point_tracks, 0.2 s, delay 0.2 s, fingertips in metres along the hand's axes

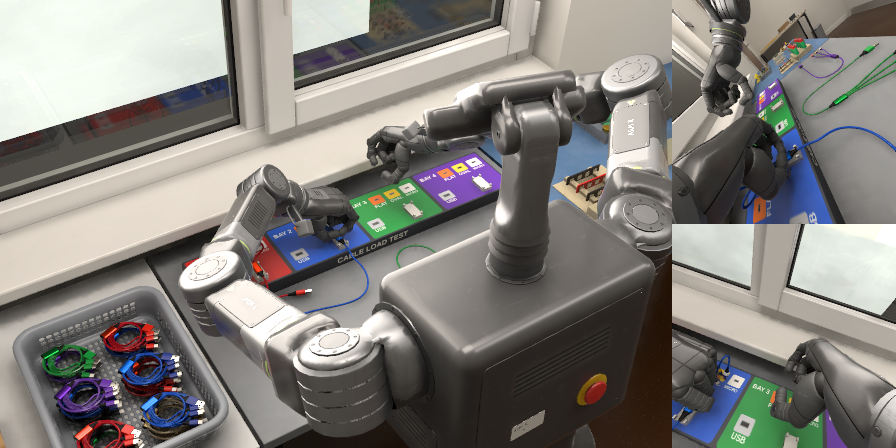R 81 -99 1693, -42 74 53, -50 -68 54, 13, tips 17 27 106, 17 67 107, 7 43 74, -10 41 66, -22 39 60. L 4 26 1658, 18 65 74, -84 50 -24, 0, tips 17 -44 103, 19 -54 106, 7 -45 62, -10 -43 55, -22 -42 50. Base. Camera 1160, 0 -75 -67
0: (405.5, 122.7, 1.629)
1: (381.5, 177.5, 1.684)
2: (372.5, 166.6, 1.701)
3 thumb: (0.017, 0.027, 0.106)
4 index: (0.017, 0.067, 0.107)
5 middle: (0.007, 0.043, 0.074)
6 ring: (-0.010, 0.041, 0.066)
7 little: (-0.022, 0.039, 0.060)
10: (325.8, 193.8, 1.570)
11: (332.9, 239.1, 1.656)
12: (341.7, 233.8, 1.661)
13 thumb: (0.017, -0.044, 0.103)
14 index: (0.019, -0.054, 0.106)
15 middle: (0.007, -0.045, 0.062)
16 ring: (-0.010, -0.043, 0.055)
17 little: (-0.022, -0.042, 0.050)
base: (0.000, 0.000, 0.000)

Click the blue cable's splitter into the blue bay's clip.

0: (404.0, 123.7, 1.631)
1: (379.0, 177.2, 1.688)
2: (372.1, 168.8, 1.702)
3 thumb: (0.017, 0.032, 0.106)
4 index: (0.017, 0.062, 0.107)
10: (326.4, 192.5, 1.570)
11: (333.1, 238.3, 1.655)
12: (341.9, 233.1, 1.660)
13 thumb: (0.018, -0.046, 0.102)
14 index: (0.020, -0.048, 0.103)
15 middle: (0.007, -0.043, 0.069)
16 ring: (-0.010, -0.041, 0.061)
17 little: (-0.021, -0.041, 0.053)
